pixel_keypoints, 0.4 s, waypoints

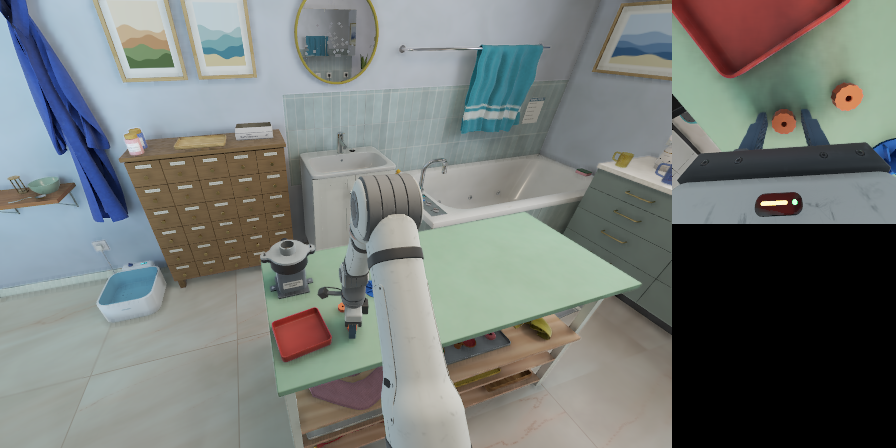R 49 321 898, 0 84 55, 0 -55 84, 47. Camera 1598, 0 -83 -55

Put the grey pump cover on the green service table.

R514589469509650461512612488
